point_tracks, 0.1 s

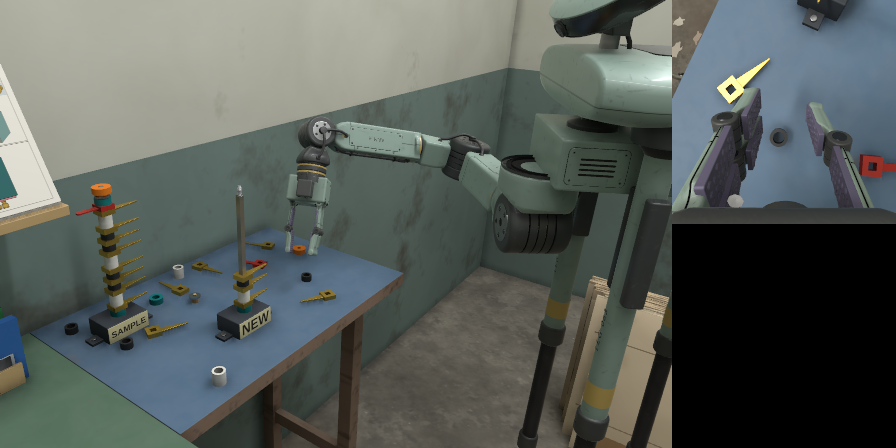R -74 46 1216, -13 99 -10, -98 -11 18, 39. Base. Camera 608, 3 -92 -39
0: (308.0, 189.5, 1.227)
1: (313.7, 246.5, 1.210)
2: (287.0, 243.2, 1.221)
base: (0.000, 0.000, 0.000)

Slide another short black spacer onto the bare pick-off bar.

0: (310.2, 197.0, 1.257)
1: (318.8, 252.3, 1.241)
2: (292.1, 250.2, 1.247)
